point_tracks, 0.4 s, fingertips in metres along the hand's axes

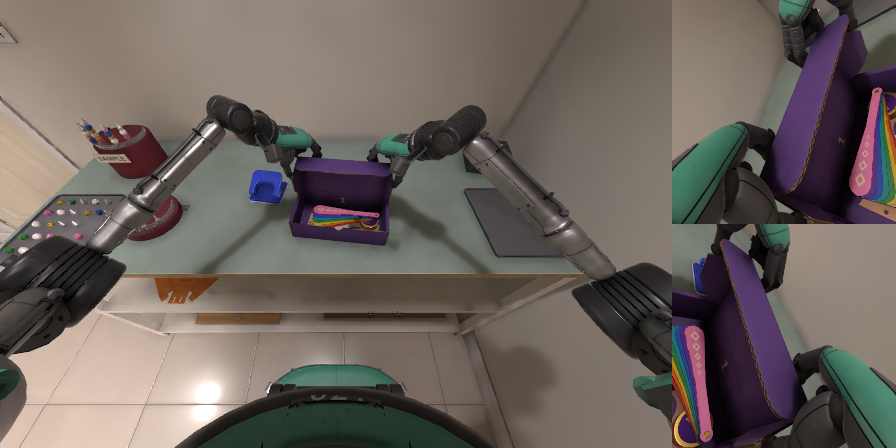R 120 -122 558, 3 45 89, -61 -70 37, 51, tips 14 13 124, 23 79 125, 7 79 125, -10 41 66, -22 39 59. L -84 -141 576, 3 48 88, -79 55 -27, 51, tips 14 -13 124, 24 -79 125, 6 -78 125, -10 -40 66, -22 -39 60. Base. Head 0 46. Camera 1304, 0 -61 -79
0: (393.0, 135.5, 0.451)
1: (393.3, 183.0, 0.544)
2: (373.7, 165.5, 0.571)
3 thumb: (0.014, 0.013, 0.124)
4 index: (0.023, 0.079, 0.125)
5 middle: (0.007, 0.079, 0.125)
6 ring: (-0.010, 0.041, 0.066)
7 little: (-0.022, 0.039, 0.059)
10: (293.5, 128.6, 0.471)
11: (290.9, 175.0, 0.566)
12: (313.6, 161.6, 0.586)
13 thumb: (0.014, -0.013, 0.124)
14 index: (0.024, -0.079, 0.125)
15 middle: (0.006, -0.078, 0.125)
16 ring: (-0.010, -0.040, 0.066)
17 little: (-0.022, -0.039, 0.060)
base: (0.000, 0.000, 0.000)
head: (0.001, 0.802)

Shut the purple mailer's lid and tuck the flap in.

0: (390.2, 158.8, 0.443)
1: (387.6, 192.2, 0.552)
2: (374.2, 178.1, 0.564)
3 thumb: (0.016, 0.029, 0.122)
4 index: (0.023, 0.071, 0.124)
5 middle: (0.007, 0.072, 0.124)
6 ring: (-0.010, 0.041, 0.063)
7 little: (-0.021, 0.039, 0.056)
10: (290.6, 151.3, 0.462)
11: (294.5, 184.8, 0.573)
12: (309.8, 173.6, 0.580)
13 thumb: (0.016, -0.027, 0.123)
14 index: (0.023, -0.072, 0.125)
15 middle: (0.006, -0.072, 0.124)
16 ring: (-0.010, -0.040, 0.063)
17 little: (-0.021, -0.039, 0.057)
head: (0.001, 0.801)
